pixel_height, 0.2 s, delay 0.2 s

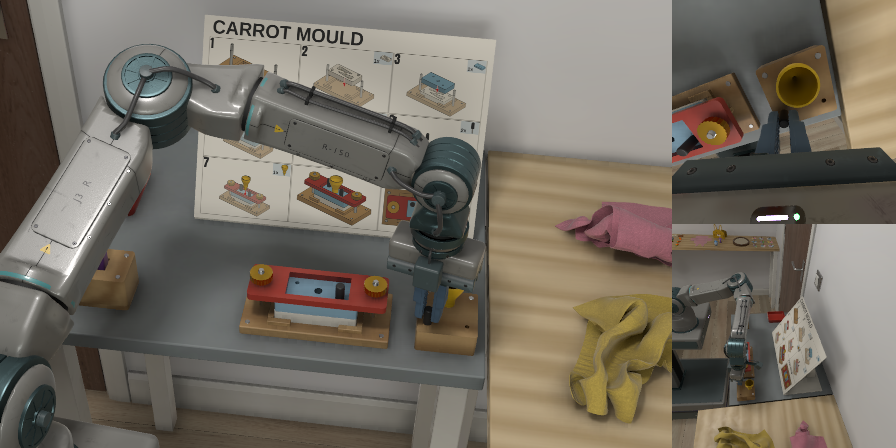R 150 921 858, 1 100 -1, 93 -1 -36, 11. Base. Camera 982, 2 67 74, 100 -3 0

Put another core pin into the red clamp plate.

R422279111500500500489 B500500500
